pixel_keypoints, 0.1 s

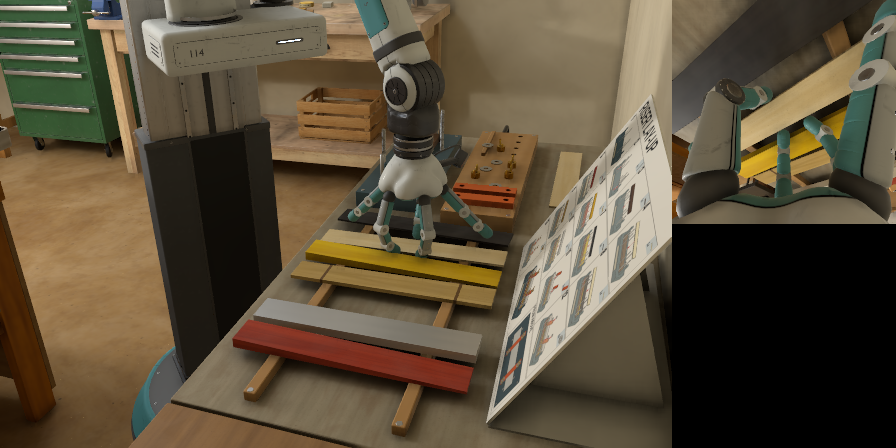R 123 27 1055, 4 90 43, -35 42 -84, 54, tips 0 -35 147, 112 -36 130, 21 28 147, -20 27 146, -112 -37 130. Camera 491, -5 -90 -44

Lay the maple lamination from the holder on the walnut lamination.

R575423499581511501568543497t500498500i501499499m501501500r498504500l500500500
